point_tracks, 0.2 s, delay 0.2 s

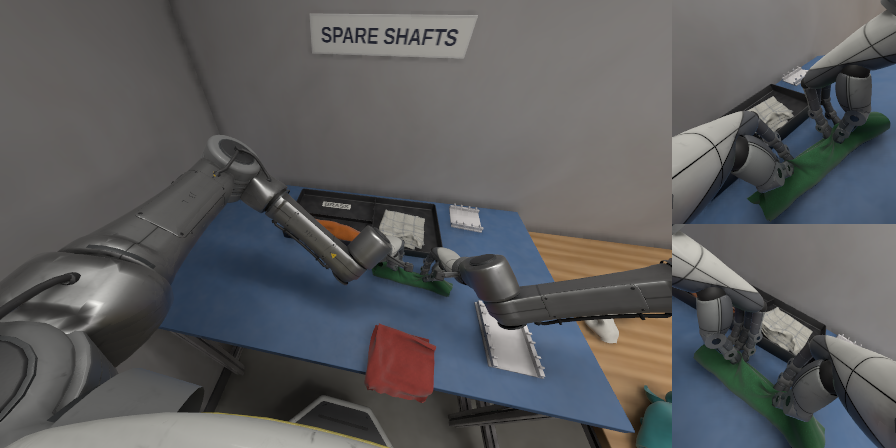R 271 152 677, -19 64 74, 12 -74 66, 1, tips 16 37 134, 22 53 134, 10 57 138, -12 55 130. L 183 132 696, 19 73 66, -48 65 -59, 0, tips 18 -47 132, 23 -61 136, 2 -55 135, -12 -50 131. Base. Head 12 46. Camera 634, 0 -69 -72
0: (446.8, 251.8, 0.588)
1: (425.0, 276.5, 0.670)
2: (424.0, 270.3, 0.684)
3: (0.016, 0.037, 0.134)
4: (0.022, 0.053, 0.134)
5: (0.010, 0.057, 0.138)
6: (-0.012, 0.055, 0.130)
10: (393.1, 239.2, 0.617)
11: (392.8, 268.0, 0.690)
12: (394.9, 263.1, 0.702)
13: (0.018, -0.047, 0.132)
14: (0.023, -0.061, 0.136)
15: (0.002, -0.055, 0.135)
16: (-0.012, -0.050, 0.131)
base: (0.000, 0.000, 0.000)
head: (0.209, 0.802)

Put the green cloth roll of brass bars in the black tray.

0: (446.5, 252.6, 0.589)
1: (424.7, 277.2, 0.671)
2: (423.7, 271.3, 0.684)
3: (0.019, 0.060, 0.126)
4: (0.022, 0.044, 0.131)
5: (0.006, 0.044, 0.132)
10: (391.8, 239.7, 0.619)
11: (391.6, 268.4, 0.692)
12: (393.7, 263.5, 0.704)
13: (0.022, -0.078, 0.114)
14: (0.020, -0.036, 0.124)
15: (0.006, -0.041, 0.128)
16: (-0.012, -0.052, 0.131)
base: (0.000, 0.000, 0.001)
